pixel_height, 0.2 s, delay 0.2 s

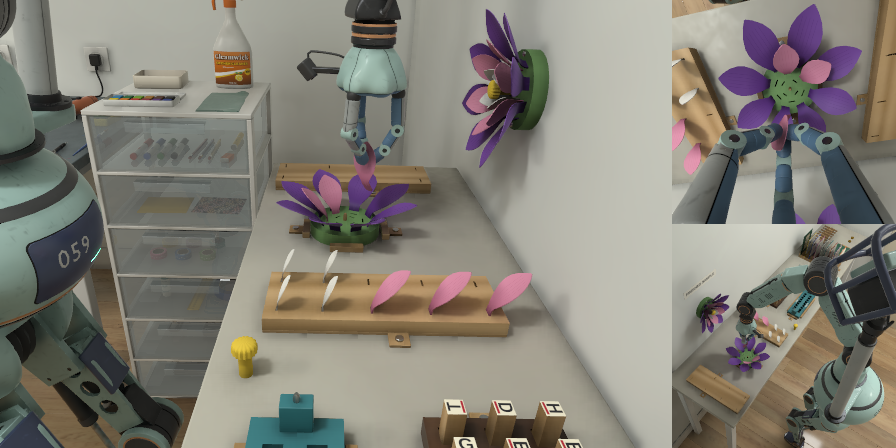R 52 228 700, 0 100 1, 64 -1 77, 1, tips 0 -10 146, 7 4 146, -7 4 146. Base. Camera 365, 1 44 90, 100 -3 0

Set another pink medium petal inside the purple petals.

R351164109500481501499t500502499i497498498m503499499
